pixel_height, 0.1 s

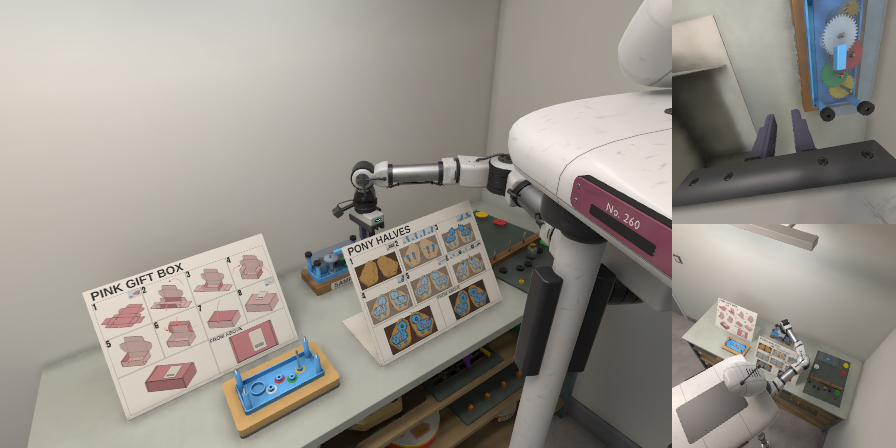R 43 585 966, 0 100 1, -53 -1 85, 22. Base. Camera 730, -4 46 89, 100 9 0

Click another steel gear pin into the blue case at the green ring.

R385238141500500500500 B500500500
